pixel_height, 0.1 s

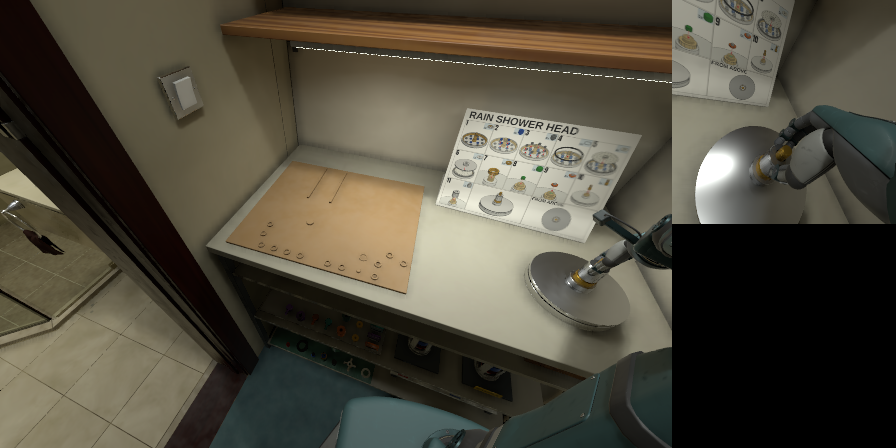R 578 473 336, -8 98 16, 90 0 44, 28, tips 11 24 124, 24 67 125, 6 69 125. Base. Camera 581, 0 72 70, 100 0 0

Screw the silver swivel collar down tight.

R599265107500501501495t500499500i500501500m500501500 B500500500
